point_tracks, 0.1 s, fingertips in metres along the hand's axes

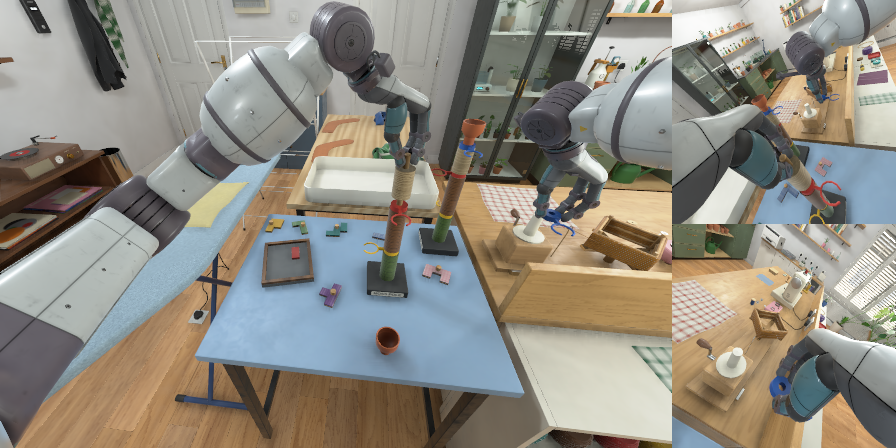R 514 -31 628, 0 80 61, 100 3 -4, 30, tips 22 32 153, 34 83 155, 8 81 154. L 145 -142 559, 13 81 57, -84 40 -37, 1, tips 22 -46 153, 34 -73 155, 9 -63 153. Head 18 38. Camera 1389, 0 -79 -61
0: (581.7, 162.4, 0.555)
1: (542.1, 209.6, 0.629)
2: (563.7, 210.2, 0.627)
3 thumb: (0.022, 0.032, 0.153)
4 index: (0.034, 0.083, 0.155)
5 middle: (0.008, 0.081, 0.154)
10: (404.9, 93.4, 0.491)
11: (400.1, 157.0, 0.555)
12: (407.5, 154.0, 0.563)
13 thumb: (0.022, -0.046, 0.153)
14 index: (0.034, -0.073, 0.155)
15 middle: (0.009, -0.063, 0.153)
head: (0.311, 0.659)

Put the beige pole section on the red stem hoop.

0: (581.8, 162.5, 0.555)
1: (545.6, 209.7, 0.628)
2: (560.6, 210.2, 0.627)
3 thumb: (0.023, 0.044, 0.151)
4 index: (0.033, 0.076, 0.153)
5 middle: (0.008, 0.078, 0.153)
10: (406.0, 97.8, 0.495)
11: (399.9, 160.4, 0.560)
12: (406.9, 157.6, 0.568)
13 thumb: (0.023, -0.051, 0.152)
14 index: (0.033, -0.068, 0.153)
